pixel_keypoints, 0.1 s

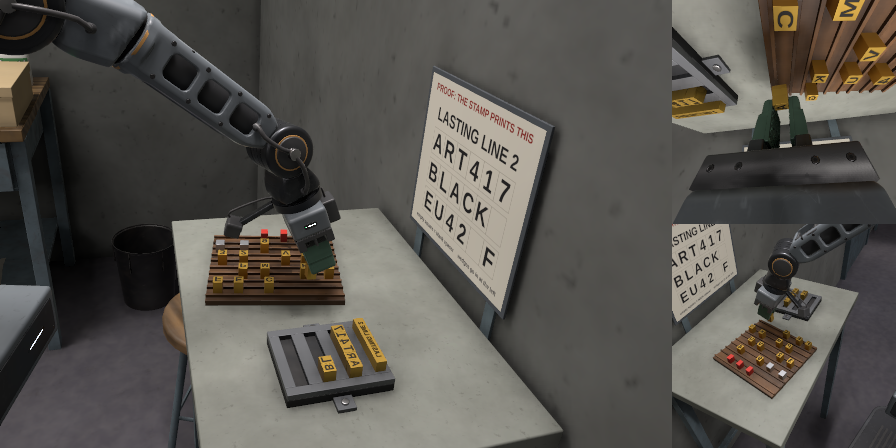R -25 51 855, 27 81 52, -30 -44 85, 15. Camera 1369, 8 -89 -45

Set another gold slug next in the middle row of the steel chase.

R463448477486554491480545476
